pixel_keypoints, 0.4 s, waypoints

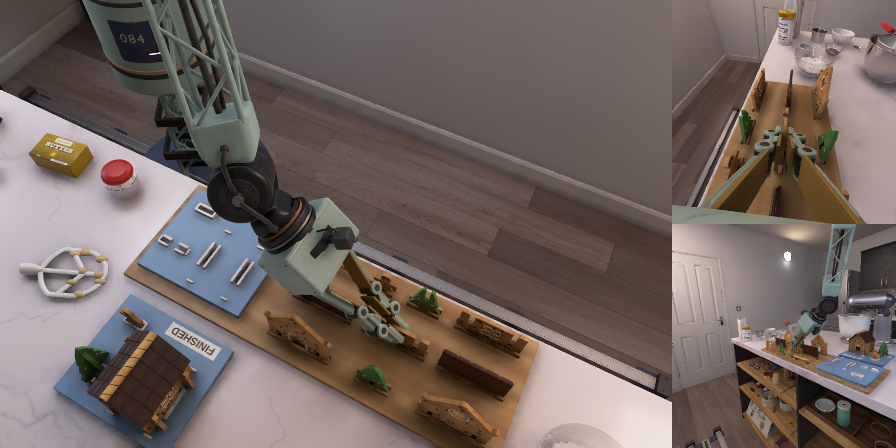R 88 165 885, 63 65 42, -47 75 -46, 7. Base. Camera 892, 0 -55 -84

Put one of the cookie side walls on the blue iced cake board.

R507583498558639499549664497 B500500500
